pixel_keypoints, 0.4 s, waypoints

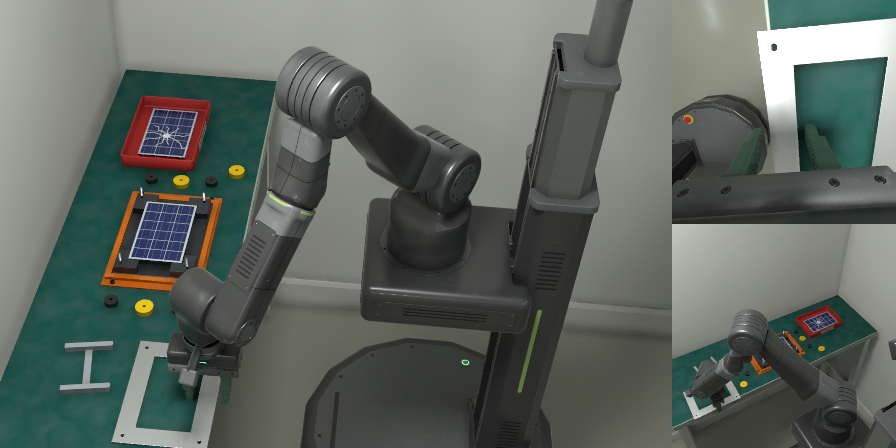R -209 276 1703, -4 74 68, -100 -8 3, 47. Base. Camera 1376, 4 -74 -68

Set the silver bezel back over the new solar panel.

R368679500380752501364750500
